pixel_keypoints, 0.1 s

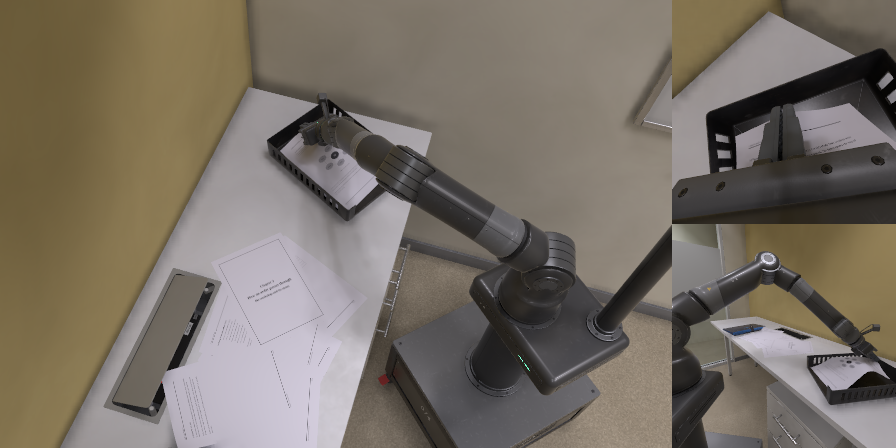R -91 -285 2004, -49 -19 85, 80 -49 35, 2. Camera 1599, 4 -55 -83

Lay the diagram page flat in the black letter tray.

R486366515463364513470357515
